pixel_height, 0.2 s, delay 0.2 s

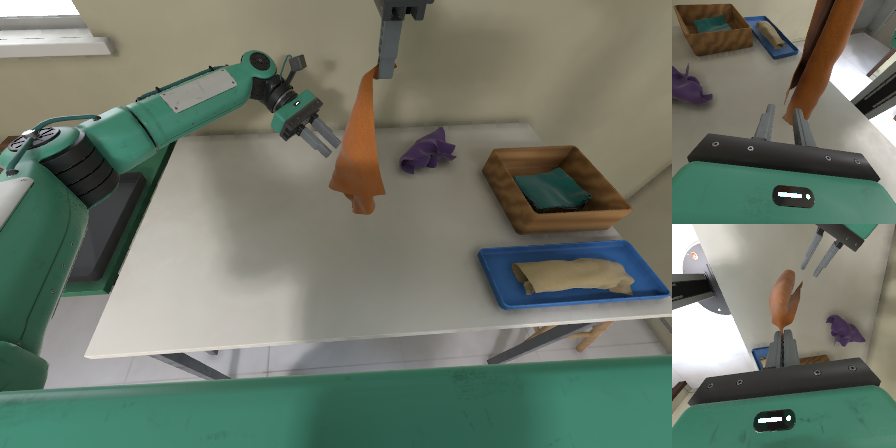R 71 187 423, 0 100 0, -6 0 100, 2. L -13 387 502, 73 50 -47, -54 0 -84, 27. Head -3 53. Camera 573, 0 80 60, 100 0 0

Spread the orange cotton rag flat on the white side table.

R384066386500500500499 L334148183500500500500
